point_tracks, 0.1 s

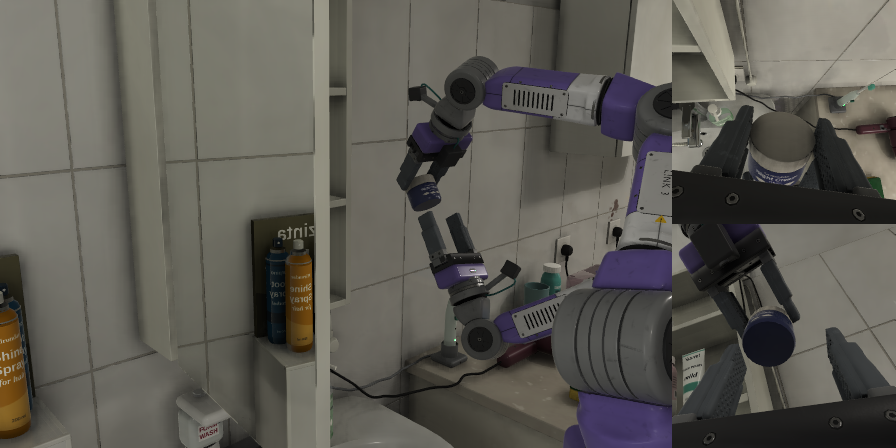R 191 -6 1120, -28 -90 32, 71 2 70, 74. L 152 -83 1135, -28 62 73, 88 -13 46, 55. Camera 1530, 0 -97 -23
0: (463.2, 281.7, 1.082)
1: (424.3, 219.2, 1.087)
2: (455.0, 220.5, 1.153)
10: (444.4, 130.1, 1.048)
11: (434.0, 176.0, 1.152)
12: (400.6, 180.1, 1.118)

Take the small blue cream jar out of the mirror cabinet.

0: (459.3, 282.4, 1.079)
1: (420.2, 219.7, 1.083)
2: (450.7, 221.1, 1.150)
10: (446.8, 129.2, 1.051)
11: (435.2, 175.2, 1.154)
12: (406.2, 179.0, 1.125)
